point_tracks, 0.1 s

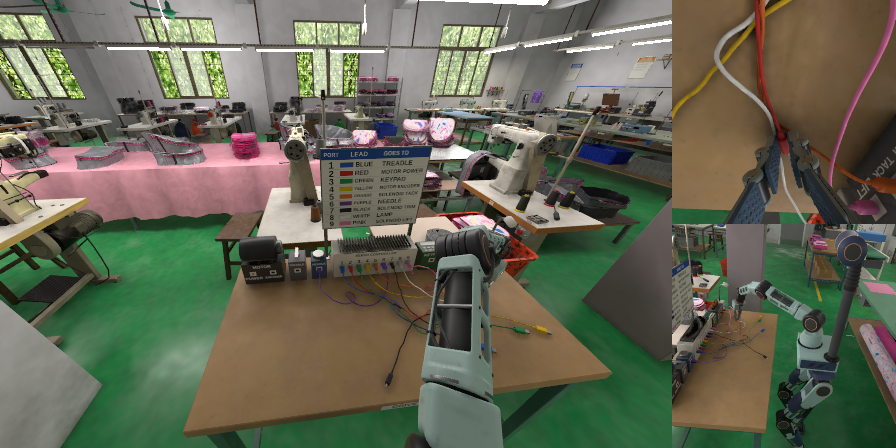R 581 251 903, 27 68 68, -59 -44 68, 13. Base. Head -6 32. Camera 722, 0 -85 -53
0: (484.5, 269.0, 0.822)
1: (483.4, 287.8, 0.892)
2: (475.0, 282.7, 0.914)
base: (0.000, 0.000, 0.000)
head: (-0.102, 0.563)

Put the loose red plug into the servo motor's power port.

0: (485.2, 268.1, 0.818)
1: (482.4, 286.1, 0.892)
2: (477.2, 283.0, 0.906)
head: (-0.101, 0.561)
